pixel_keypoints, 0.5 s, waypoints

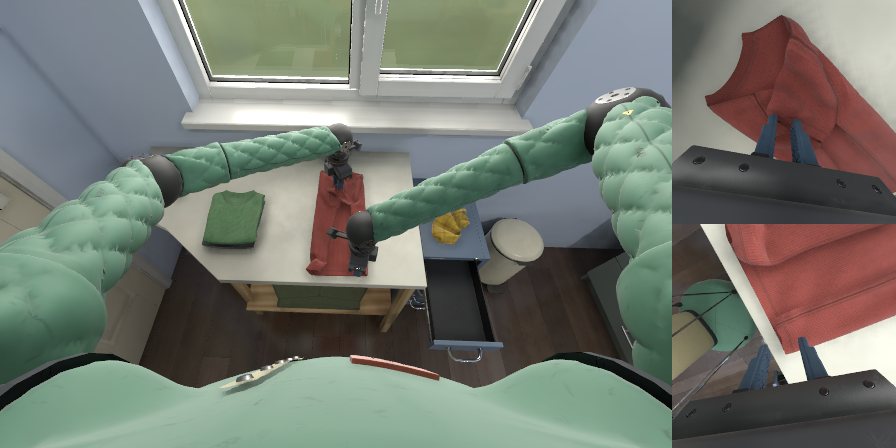R 67 125 866, 0 54 84, 21 -83 52, 40. L 7 -144 1041, 0 53 85, 47 75 -47, 20. Base. Head 0 57. Camera 1637, 0 -53 -85

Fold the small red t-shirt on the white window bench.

R525536512523576510523550511 L502410524504450521499439522 B500501500 E501500
